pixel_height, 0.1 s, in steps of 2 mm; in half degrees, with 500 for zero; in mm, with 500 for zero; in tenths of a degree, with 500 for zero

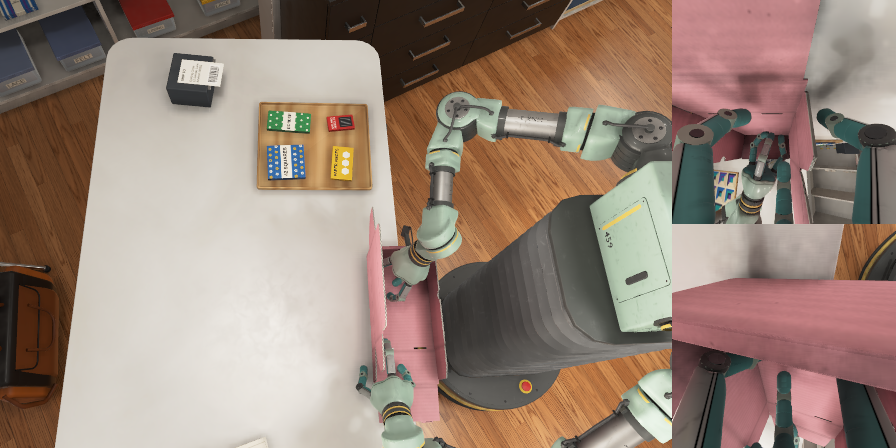R 228 1221 309, -30 93 -22, 86 16 -48, 32, tips 0 -26 147, 16 12 143, -22 13 147. L 202 1197 121, -3 68 73, -85 37 -37, 84, tips 0 50 147, 43 -25 147, -44 -25 147. Base. Camera 2100, 7 93 36, 100 -8 0

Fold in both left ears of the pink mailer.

R388285437500500500507t500500500i511502505m500500499 L399363453508500501499t500501500i501500499m500500500 B500500500
